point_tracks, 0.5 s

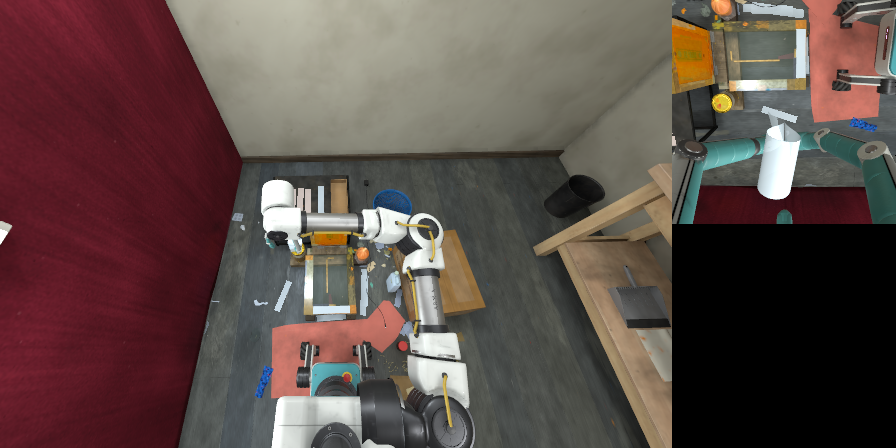R -142 76 872, 0 47 88, -50 77 -41, 48, tips 0 -7 200, 6 4 200, -66 39 200. Base. Head 0 62. Camera 1730, 0 -46 -89
0: (288.6, 229.3, 0.766)
1: (299.6, 237.0, 0.886)
2: (288.6, 252.7, 0.858)
3: (0.000, -0.007, 0.200)
4: (0.006, 0.004, 0.200)
5: (-0.066, 0.039, 0.200)
base: (0.000, 0.000, 0.000)
head: (0.002, 1.084)

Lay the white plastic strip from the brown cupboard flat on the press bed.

0: (291.5, 236.9, 0.819)
1: (301.5, 243.4, 0.938)
2: (291.4, 258.0, 0.911)
3: (0.000, -0.006, 0.200)
4: (0.006, 0.003, 0.199)
head: (0.004, 1.083)
